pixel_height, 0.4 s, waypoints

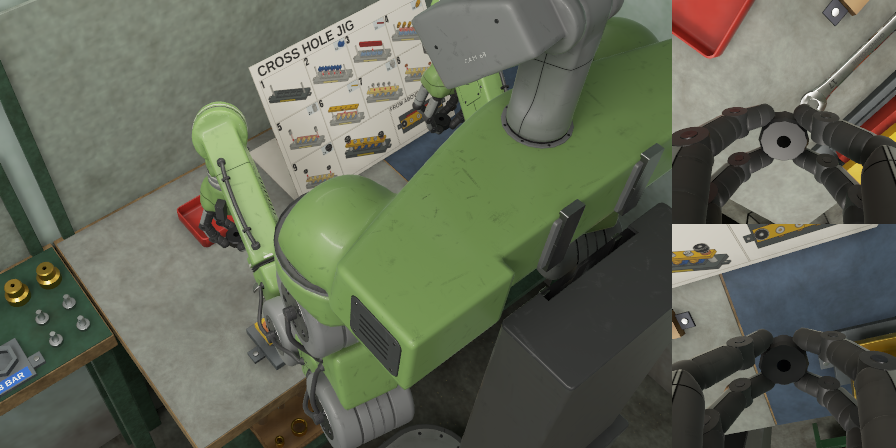R 214 1075 1082, 0 100 0, 90 0 43, 14, tips 18 -15 145, 18 15 145, -18 15 145, -18 -15 145. L -162 1077 802, 0 100 -1, 97 0 -23, 13, tips 19 14 145, 18 -15 145, -18 -15 145, -18 15 145. Base. Camera 1210, 1 79 61, 100 -1 0

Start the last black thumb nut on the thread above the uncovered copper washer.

R440118134500500500486t500511495i502482492m502482492r502519492 L235233132500500500487t499487494i500521490m500520491r500479490 B466509500
